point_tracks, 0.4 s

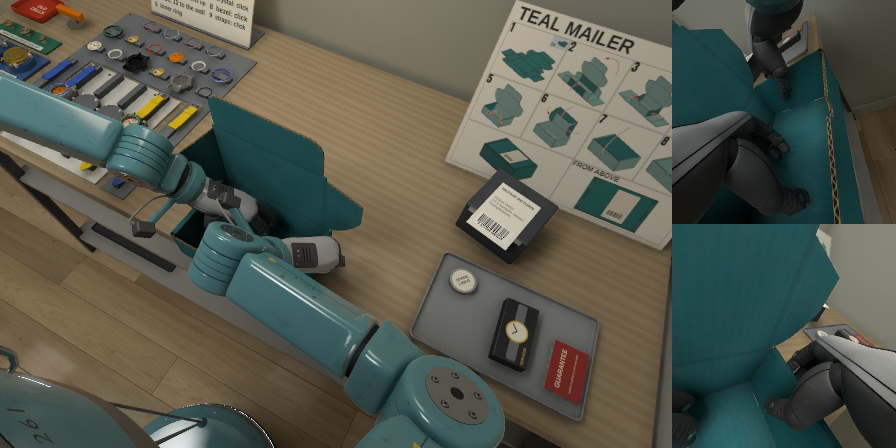R -38 59 680, -6 22 97, 99 -10 9, 16, tips 18 32 123, 21 68 125, 4 58 122. L -164 23 721, -3 54 84, -100 5 -7, 51, tips 15 -14 124, 21 -81 125, 4 -80 125. Base. Camera 652, 4 -52 -86
0: (312.4, 246.7, 0.563)
1: (300.7, 260.1, 0.678)
2: (322.5, 257.9, 0.681)
3: (0.018, 0.032, 0.123)
4: (0.021, 0.068, 0.125)
5: (0.004, 0.058, 0.122)
10: (228.1, 194.9, 0.621)
11: (220.4, 237.4, 0.719)
12: (261.6, 235.2, 0.723)
13: (0.015, -0.014, 0.124)
14: (0.021, -0.081, 0.125)
15: (0.004, -0.080, 0.125)
base: (0.000, 0.000, 0.000)

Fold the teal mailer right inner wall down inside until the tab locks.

0: (316.8, 247.5, 0.567)
1: (306.6, 261.0, 0.682)
2: (318.6, 259.7, 0.684)
3: (0.013, 0.058, 0.113)
4: (0.020, 0.046, 0.117)
5: (0.004, 0.052, 0.121)
10: (227.3, 199.0, 0.630)
11: (219.2, 240.7, 0.728)
12: (261.5, 238.2, 0.733)
13: (0.015, -0.012, 0.125)
14: (0.021, -0.082, 0.126)
15: (0.004, -0.081, 0.125)
